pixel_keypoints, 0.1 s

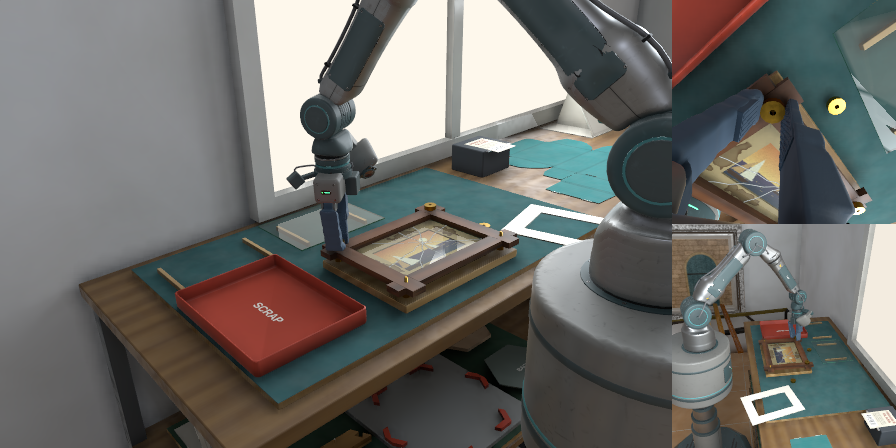R 7 28 1138, 8 88 46, 23 -46 86, 24. Base. Camera 557, -6 -91 -40

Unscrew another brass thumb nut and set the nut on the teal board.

R496436500502527504497515496
